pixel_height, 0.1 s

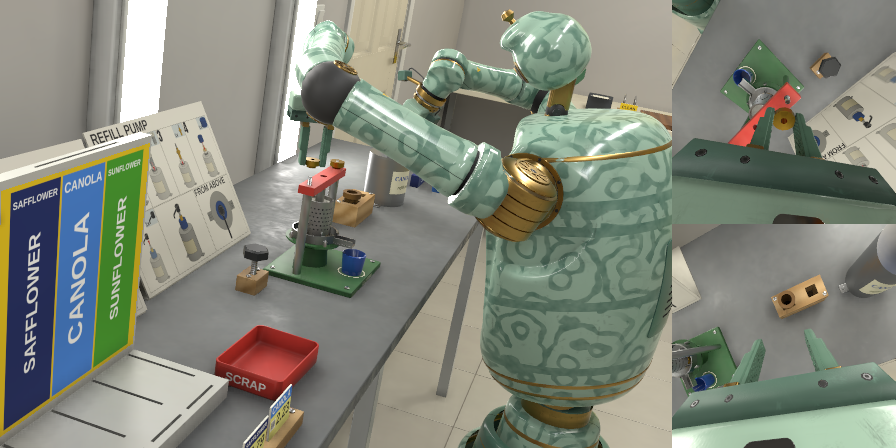R 202 426 1875, -36 91 22, 51 0 86, 56. L 17 401 1550, 0 100 0, -98 0 -21, 27. Base. Camera 639, 5 32 95, 99 -15 0

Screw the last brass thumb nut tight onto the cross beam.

R395145213 L312161235500492500492 B500500500
